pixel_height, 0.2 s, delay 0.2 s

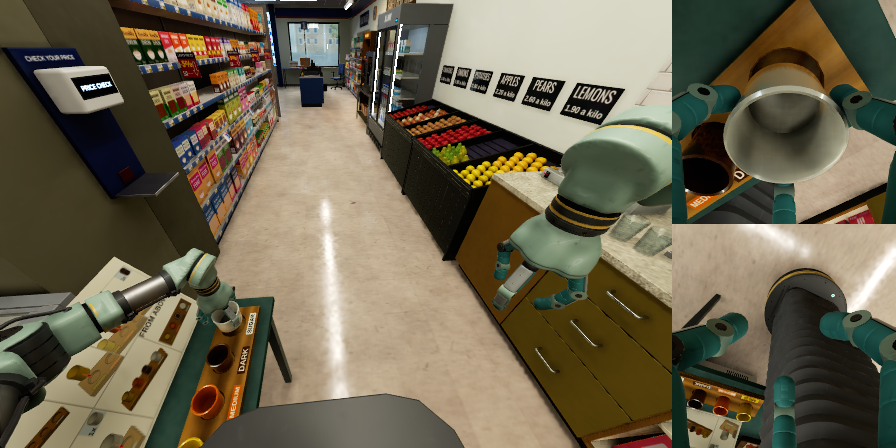R 302 325 227, 0 100 0, 0 0 -100, 60, tips 0 -38 147, 33 19 147, -33 19 146. L -346 664 379, 0 100 3, 9 -3 100, 71, tips 0 45 146, 37 -21 146, -37 -21 147. Base. Head -5 38. Camera 759, 0 62 79, 100 0 0

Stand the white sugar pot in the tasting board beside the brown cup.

R513291434500500500499t500501500i500500500m500500500 L230320053500500500485t500489498i486508497m514508496 B500500500
